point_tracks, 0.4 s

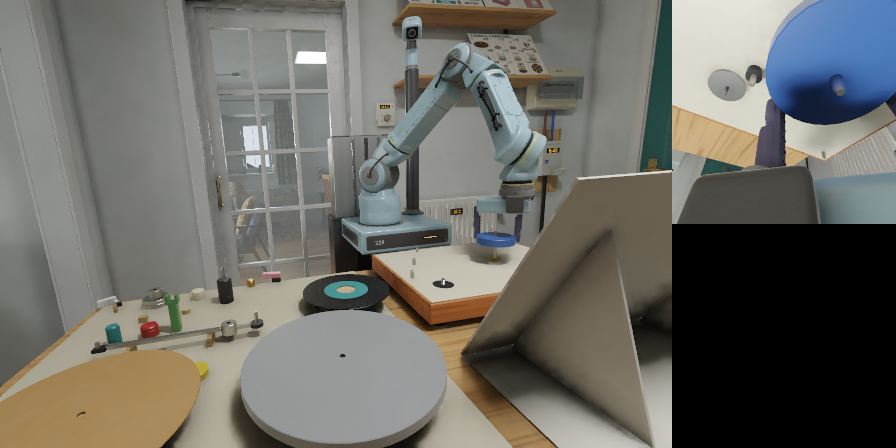R 404 27 699, 6 98 19, -84 -5 53, 71. Base. Camera 287, -5 -98 -19
0: (515.9, 181.6, 0.676)
1: (537.0, 236.3, 0.674)
2: (490.8, 233.3, 0.723)
base: (0.000, 0.000, 0.000)

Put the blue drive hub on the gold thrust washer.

0: (514.8, 196.5, 0.682)
1: (534.0, 250.6, 0.683)
2: (491.2, 246.9, 0.728)
